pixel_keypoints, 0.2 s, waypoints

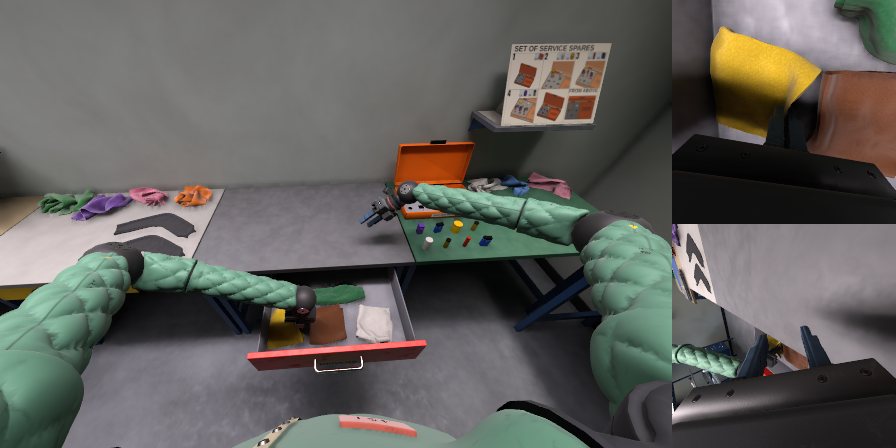R 127 -7 936, -71 54 46, 66 27 71, 46. L -151 401 896, -20 71 68, 98 10 19, 4. Base. Head -5 44. Camera 1580, 0 -71 -70

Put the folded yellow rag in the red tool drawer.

R552472500 L464630508467649509458650507 B500500500 E499500
